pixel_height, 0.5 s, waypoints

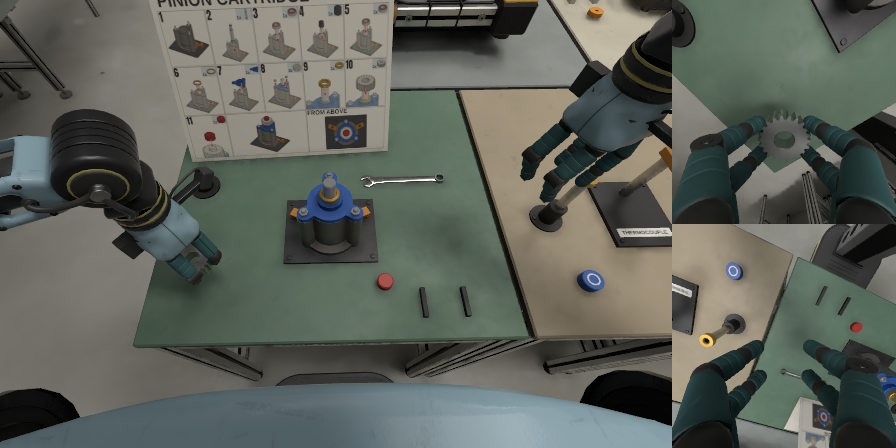R 281 328 258, 0 100 0, -91 0 -40, 40, tips 19 -28 131, 19 28 131, -19 28 131, -19 -28 131. L -218 451 198, 0 100 0, 81 0 -59, 38, tips 19 27 131, 19 -27 131, -19 -26 131, -19 27 131. Base. Camera 545, 0 87 49, 100 0 0

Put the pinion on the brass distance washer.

R556174216500500500501t500500500i500501500m500501500r500499500 L278187183500500500486t499492498i500516496m500513497r500486496 B500500500
